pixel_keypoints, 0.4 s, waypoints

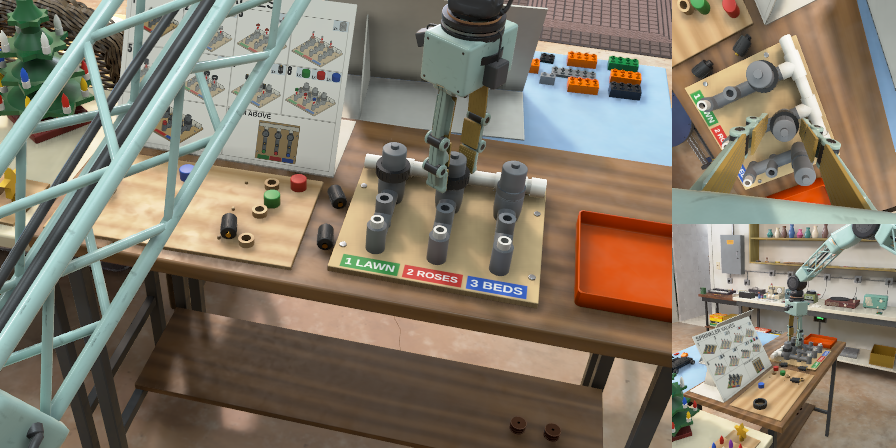R 187 -92 1331, -3 78 63, 70 -43 56, 64. Base. Camera 1662, 3 -77 -63

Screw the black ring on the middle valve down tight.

R624315500615435493615391506 B500500500
